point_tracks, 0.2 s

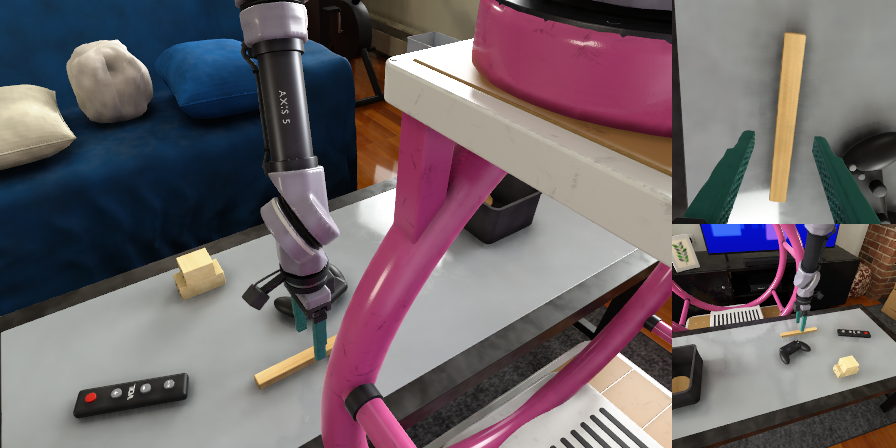R -42 187 738, 2 78 62, -51 -53 68, 55. Camera 662, -1 -78 -62
0: (305.2, 286.1, 0.664)
1: (320.5, 353.5, 0.713)
2: (298.8, 321.7, 0.764)

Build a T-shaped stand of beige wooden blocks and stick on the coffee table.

0: (306.4, 296.5, 0.678)
1: (321.3, 361.9, 0.727)
2: (299.9, 330.2, 0.778)
